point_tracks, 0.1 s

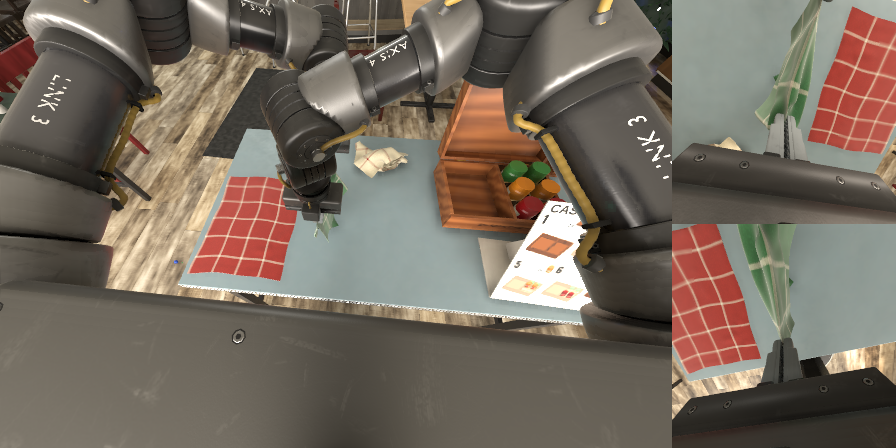R -43 -16 530, 1 39 92, 99 9 -5, 2. L -23 -144 603, -1 60 80, -100 -8 5, 3. Base. Head 6 60. Camera 658, 0 -50 -87
0: (311.7, 189.4, 0.420)
1: (312.1, 215.9, 0.531)
2: (321.5, 216.8, 0.530)
10: (325.4, 127.5, 0.507)
11: (322.2, 169.2, 0.604)
12: (330.8, 169.8, 0.602)
base: (0.000, 0.000, 0.000)
head: (0.098, 1.051)

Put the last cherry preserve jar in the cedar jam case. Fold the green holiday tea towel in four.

0: (307.6, 176.2, 0.404)
1: (309.3, 206.5, 0.514)
2: (317.9, 207.3, 0.513)
10: (322.9, 114.8, 0.492)
11: (320.6, 159.6, 0.588)
12: (328.2, 160.2, 0.587)
base: (0.000, 0.000, 0.001)
head: (0.095, 1.050)
